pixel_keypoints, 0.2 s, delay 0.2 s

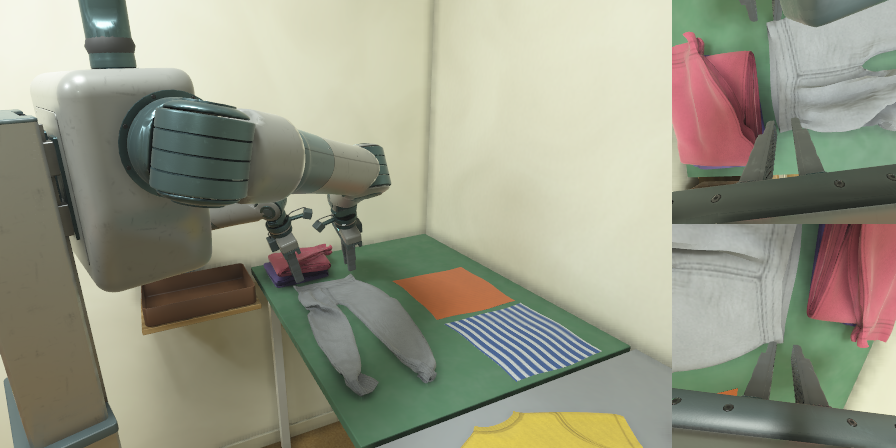R 43 122 1398, 9 76 65, -35 -59 73, 22. L -114 150 1333, 21 78 58, 40 48 -78, 22. Base. Camera 1414, -3 -94 -33

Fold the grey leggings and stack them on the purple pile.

R511509495515560495510546495 L449523494463575494458563495
